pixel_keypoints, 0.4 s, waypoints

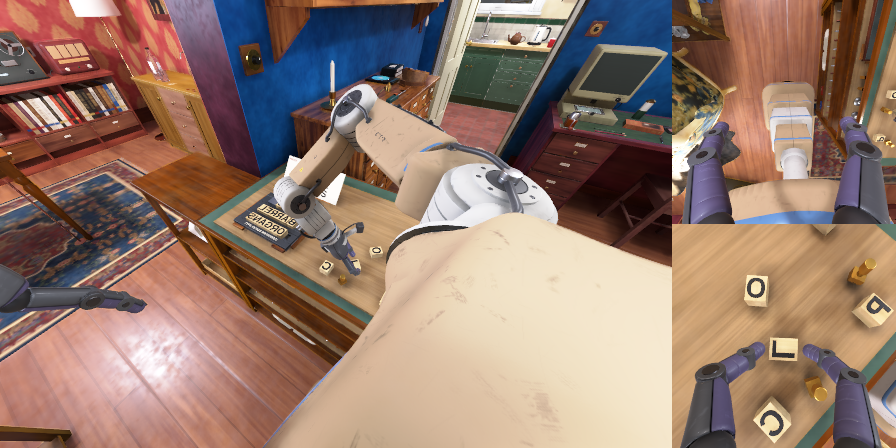R 56 113 678, 47 56 69, 18 70 -69, 44, tips 0 -30 146, 0 30 147. L -295 146 238, 0 71 71, 53 -60 60, 126, tips 0 75 146, 0 -74 147. Base. Head -58 45. Camera 611, 0 -70 -71

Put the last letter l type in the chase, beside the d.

R499531519515548511519569523t500505500i500494500 L106632500
